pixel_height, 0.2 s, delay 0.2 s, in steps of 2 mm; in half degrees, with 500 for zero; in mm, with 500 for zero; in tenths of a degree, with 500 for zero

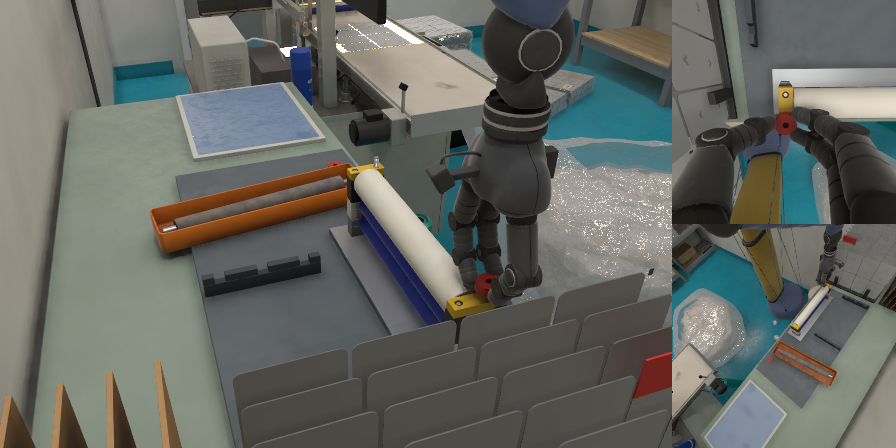R 163 412 521, 0 100 0, -25 0 97, 17, tips 0 -21 176, 15 19 177, -15 19 177. Base. Camera 1442, -1 54 84, 100 2 0

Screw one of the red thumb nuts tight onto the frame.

R489277515500591500485t500511496i500495499m500494499 B500500500
